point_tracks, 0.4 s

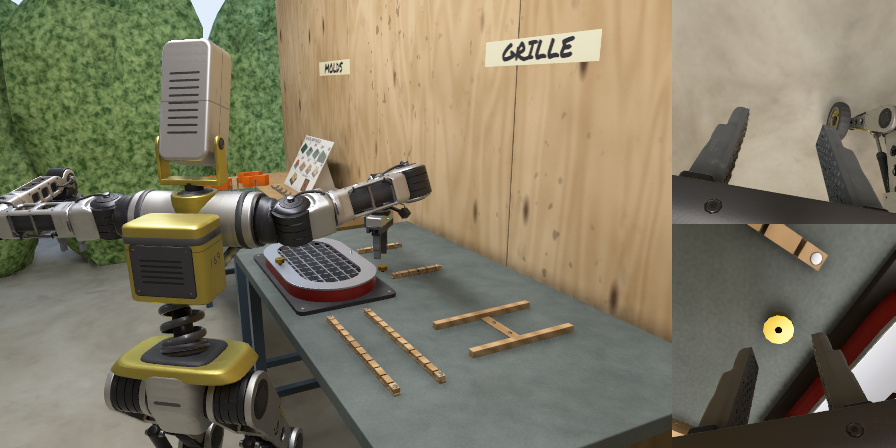R 133 85 1575, 3 96 27, -40 26 -88, 44. L -787 69 1573, 4 96 27, 98 2 -22, 54. Base. Camera 569, -4 -96 -27
0: (378.9, 212.5, 1.543)
1: (382.8, 248.1, 1.603)
2: (375.9, 254.5, 1.547)
10: (65.2, 207.3, 1.541)
11: (83.1, 246.6, 1.565)
12: (61.7, 245.8, 1.581)
base: (0.000, 0.000, 0.000)

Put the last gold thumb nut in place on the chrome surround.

0: (380.7, 217.0, 1.547)
1: (384.6, 252.1, 1.608)
2: (378.0, 258.9, 1.552)
10: (65.2, 207.3, 1.541)
11: (83.1, 246.6, 1.565)
12: (61.6, 245.8, 1.581)
